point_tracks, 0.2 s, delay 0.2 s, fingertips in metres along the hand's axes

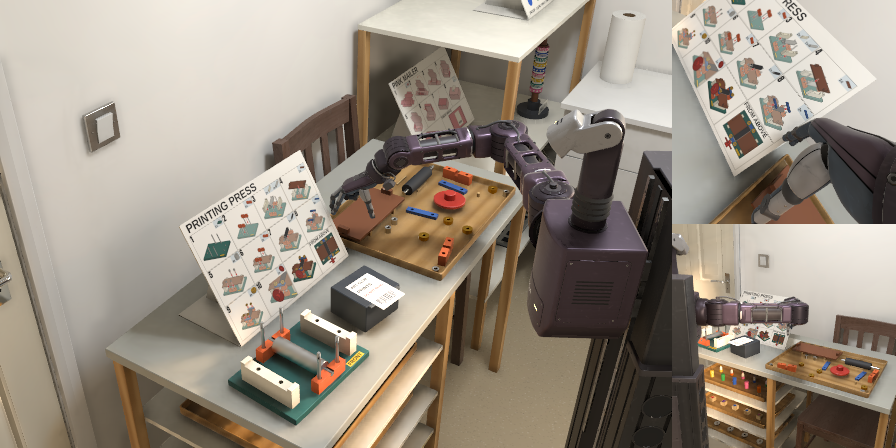R 42 -30 1919, -5 84 54, -98 -14 13, 81, tips 12 -10 103, 20 87 105, 6 90 105, -9 34 56, -18 34 49. Base. Camera 1153, 0 -84 -55
0: (354.7, 169.5, 1.853)
1: (371.6, 214.0, 1.912)
2: (332.2, 208.5, 1.925)
3 thumb: (0.012, -0.010, 0.103)
4 index: (0.020, 0.087, 0.105)
5 middle: (0.006, 0.090, 0.105)
6 ring: (-0.009, 0.034, 0.056)
7 little: (-0.018, 0.034, 0.049)
base: (0.000, 0.000, 0.000)

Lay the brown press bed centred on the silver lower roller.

0: (365.6, 150.7, 1.942)
1: (379.6, 196.0, 1.993)
2: (344.8, 185.5, 2.026)
3 thumb: (0.013, -0.010, 0.103)
4 index: (0.020, 0.089, 0.104)
5 middle: (0.005, 0.090, 0.106)
6 ring: (-0.009, 0.033, 0.056)
